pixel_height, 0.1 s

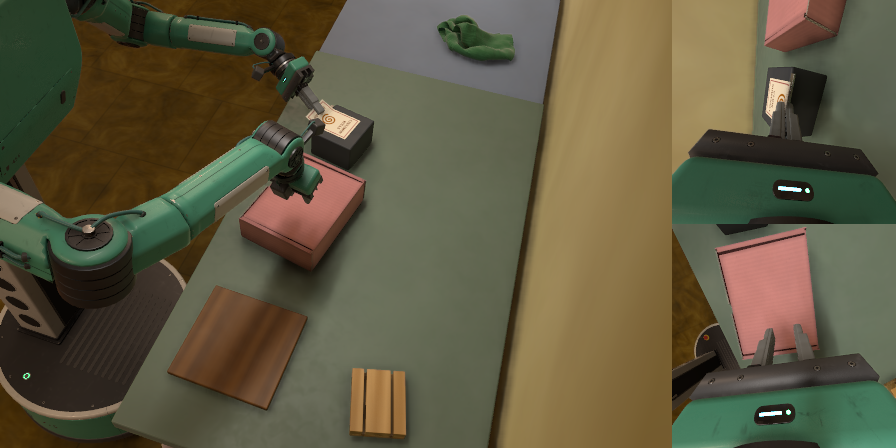R -31 952 806, 17 94 30, 87 0 -49, 29. L 2 1027 1137, 62 40 -68, -35 91 21, 0. Base. Camera 1113, 4 79 61, 100 -4 0

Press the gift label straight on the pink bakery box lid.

R299192161 L317107093501500501503 B500500500
